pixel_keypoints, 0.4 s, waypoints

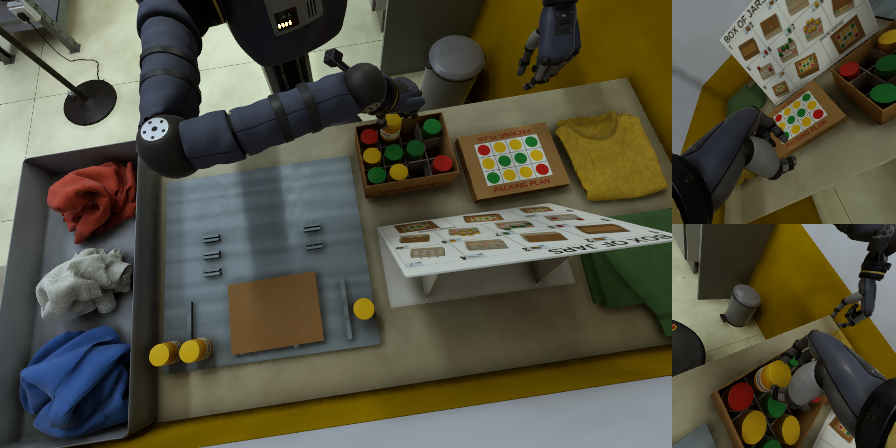R 128 -242 687, 8 26 96, 75 -65 11, 24, tips 14 19 124, 15 71 125, 6 45 63, -10 43 56, -22 41 51. L 416 -322 673, 6 27 96, -16 -95 28, 13, tips 15 -27 124, 15 -66 125, 7 -44 74, -10 -40 66, -22 -39 59. Base. Camera 733, -6 -28 -96

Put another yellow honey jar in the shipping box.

R559306572550361562558351559t501514498i502486497m500500500r500500500l501499501 L722209500t500500500i499500500m500500500r500500500l500500500 B500500500
